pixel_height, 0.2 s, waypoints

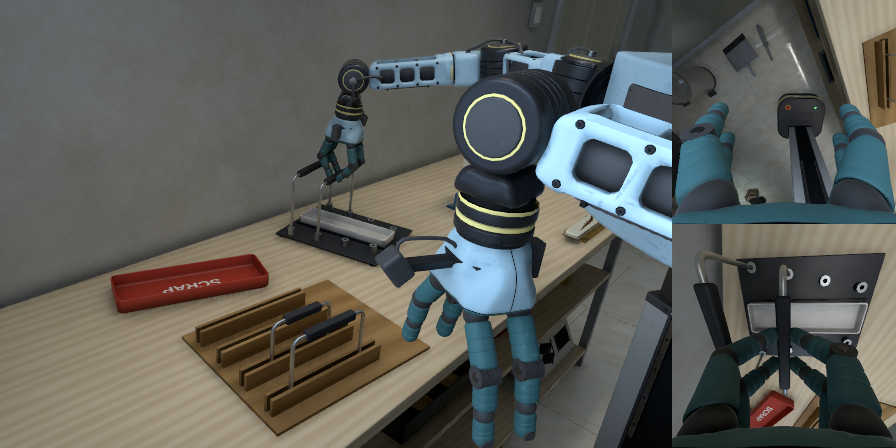R 40 437 1215, -7 100 3, 87 8 -49, 7, tips 19 -12 129, 19 11 130, -19 12 130, -19 -11 130. L 133 311 386, 0 100 0, -31 0 95, 112, tips 19 66 131, 19 -66 131, -19 -66 131, -19 66 131. Base. Camera 585, 3 42 91, 100 -8 0

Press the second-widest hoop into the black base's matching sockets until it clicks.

R338173146500500500493t500526485i499460469m499460468r499540468 L462370274500500500500 B500500500
